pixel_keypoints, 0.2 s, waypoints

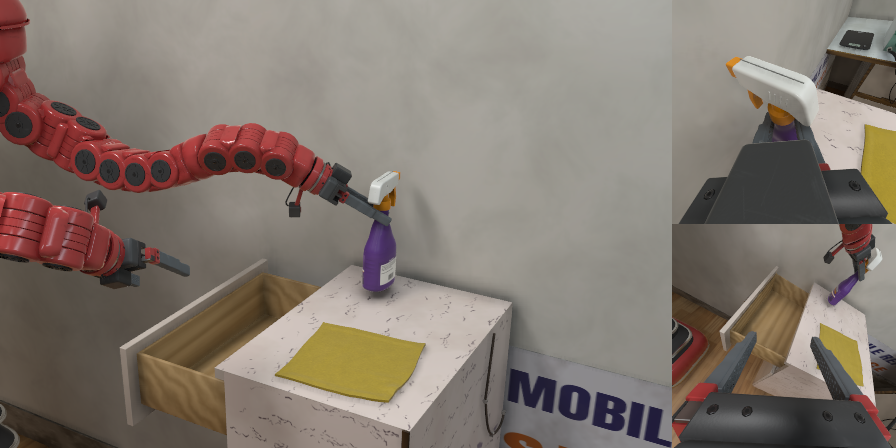R -282 81 1306, 34 26 90, 94 -20 -29, 80. L 91 -15 1594, 84 48 24, 6 36 -93, 28. Camera 1590, 1 -93 -36

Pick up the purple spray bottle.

R279549500295583500350566500 L491453489545498504540490493
